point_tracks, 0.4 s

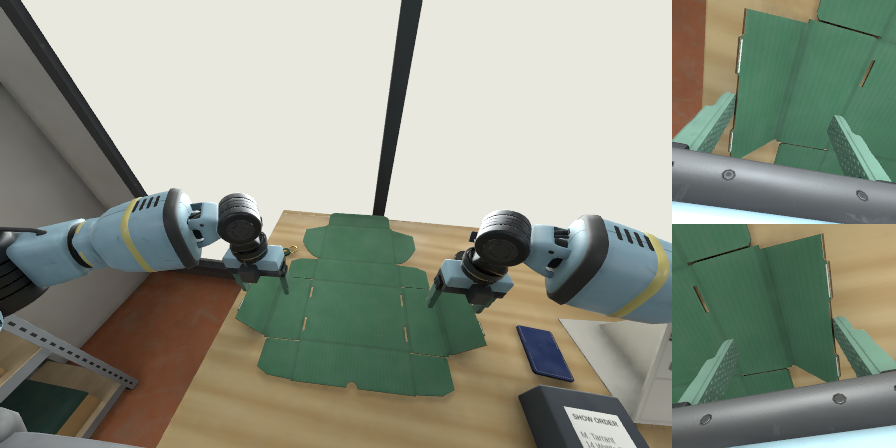R 263 178 498, -3 75 66, 99 9 -7, 92. L -166 149 531, 2 76 65, 99 5 -9, 91. Base. Head 6 41. Camera 534, 0 -76 -65
0: (477.4, 270.1, 0.419)
1: (427.6, 300.2, 0.502)
2: (479.4, 306.2, 0.494)
10: (251.6, 251.2, 0.453)
11: (287.7, 287.4, 0.526)
12: (242.6, 284.0, 0.536)
base: (0.000, 0.000, 0.000)
head: (0.103, 0.711)

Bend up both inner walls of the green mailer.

0: (489.1, 275.7, 0.425)
1: (437.5, 304.3, 0.507)
2: (487.6, 310.5, 0.502)
10: (240.8, 254.5, 0.464)
11: (278.1, 289.5, 0.536)
12: (234.8, 286.4, 0.547)
